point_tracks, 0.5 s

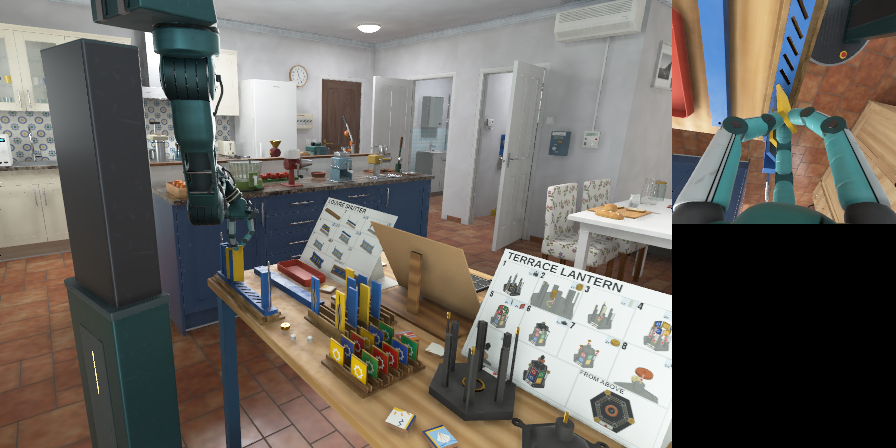R -332 72 1367, -3 98 17, -94 3 -34, 4, tips 0 -9 151, 13 7 153, -7 4 151. Base. Camera 589, 2 -97 -25
0: (236.6, 209.1, 1.346)
1: (240.8, 243.9, 1.371)
2: (233.5, 244.3, 1.363)
3: (0.000, -0.009, 0.151)
4: (0.013, 0.007, 0.153)
5: (-0.007, 0.004, 0.151)
base: (0.000, 0.000, 0.000)

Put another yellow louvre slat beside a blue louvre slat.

0: (236.7, 212.7, 1.350)
1: (240.3, 247.5, 1.374)
2: (234.1, 247.8, 1.367)
3: (0.000, -0.003, 0.148)
4: (-0.001, -0.001, 0.145)
5: (0.003, -0.002, 0.145)
